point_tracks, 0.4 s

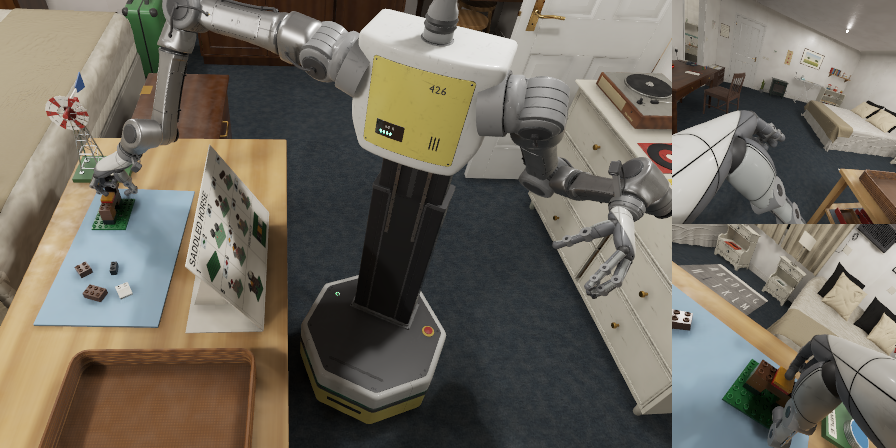R -633 -84 1378, -8 69 72, -99 0 -11, 26, tips 15 21 122, 16 80 124, 7 47 80, -11 44 71. L 476 79 951, -82 52 25, -20 -67 71, 104, tips 9 10 133, 25 -112 135, 6 -113 135, -11 -113 131. Camera 1066, 7 -69 -72
0: (104.8, 161.3, 1.292)
1: (124.3, 193.9, 1.380)
2: (107.7, 193.8, 1.375)
3: (0.015, 0.021, 0.122)
4: (0.016, 0.080, 0.124)
5: (0.007, 0.047, 0.080)
6: (-0.011, 0.044, 0.071)
10: (632.2, 231.7, 0.920)
11: (556.9, 240.8, 0.995)
12: (591.8, 286.2, 0.906)
13: (0.009, 0.010, 0.133)
14: (0.025, -0.112, 0.135)
15: (0.006, -0.113, 0.135)
16: (-0.011, -0.113, 0.131)

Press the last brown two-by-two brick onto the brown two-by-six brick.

0: (101.8, 152.9, 1.272)
1: (122.3, 186.5, 1.361)
2: (105.3, 186.5, 1.356)
3: (0.015, 0.022, 0.122)
4: (0.016, 0.081, 0.124)
10: (632.1, 231.5, 0.920)
11: (556.8, 240.7, 0.994)
12: (591.8, 286.1, 0.906)
